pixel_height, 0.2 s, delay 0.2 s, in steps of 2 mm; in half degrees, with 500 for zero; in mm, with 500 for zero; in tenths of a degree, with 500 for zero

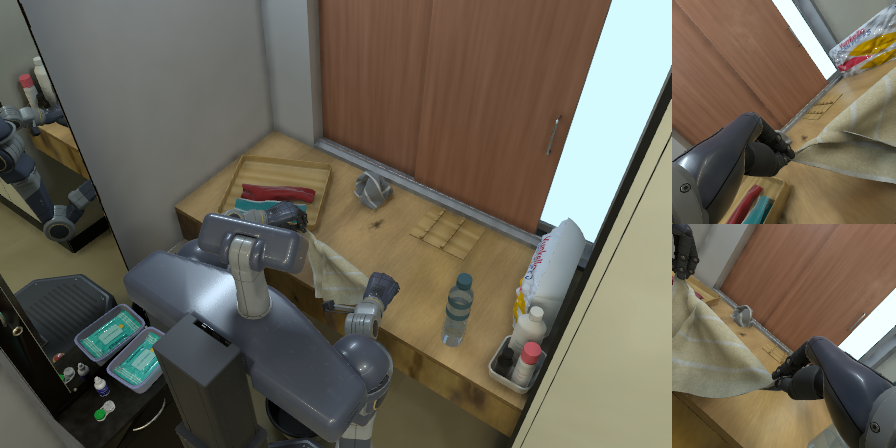R 100 1297 1008, 17 85 50, 30 -53 79, 0, tips 15 43 125, 25 49 125, 5 52 126, -13 47 122, -28 49 110. L -118 1295 1243, 49 84 25, -74 55 -38, 0, tips 10 -46 123, 22 -46 124, 3 -54 128, -13 -47 122, -27 -49 110. Base. Camera 2235, -1 72 70, 100 1 0

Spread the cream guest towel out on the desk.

R384291464500500500500t503527488i494485494m500491495r500500500l500500500 L314225465500502500500t508477489i497512495m502513493r500500500l500500500 B500500500
